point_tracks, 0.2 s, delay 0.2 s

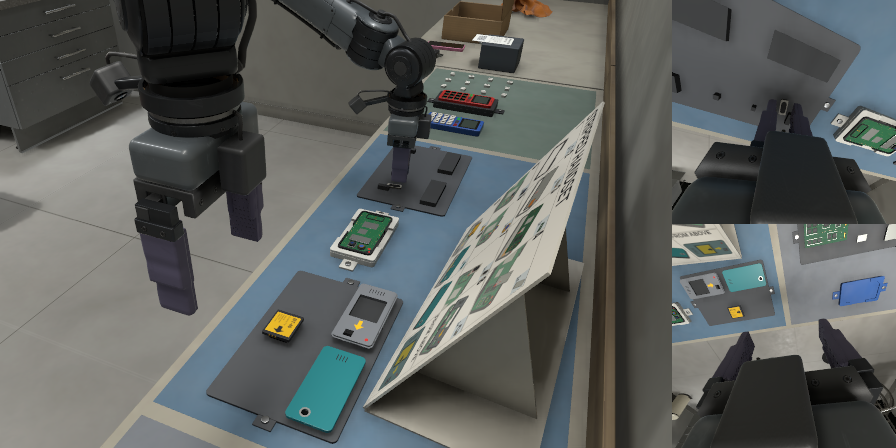R -101 28 460, -2 83 56, -37 51 -77, 94. L 122 -100 1049, -1 83 56, -22 54 -81, 22. Base. Camera 540, 2 -83 -56
0: (196.0, 122.3, 0.393)
1: (247.6, 221.7, 0.504)
2: (172.6, 299.2, 0.416)
10: (404.8, 110.8, 0.982)
11: (398.1, 175.7, 1.032)
12: (400.8, 165.3, 1.066)
base: (0.000, 0.000, 0.000)

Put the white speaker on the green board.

0: (196.0, 122.4, 0.393)
1: (247.6, 221.7, 0.504)
2: (172.7, 299.3, 0.416)
10: (404.1, 120.9, 0.992)
11: (397.4, 184.7, 1.042)
12: (400.1, 174.1, 1.076)
